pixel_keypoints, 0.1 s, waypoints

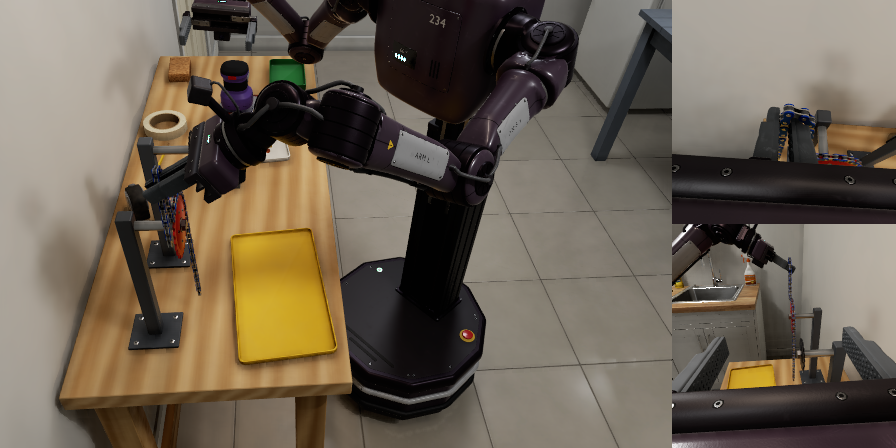R -225 -345 1065, 2 73 -68, -99 -6 -9, 110. L -236 -45 743, -86 42 29, -9 -68 73, 8. Camera 884, 4 -73 -68

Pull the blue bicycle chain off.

R387180500415230500345221500 L398323524326380518324393526
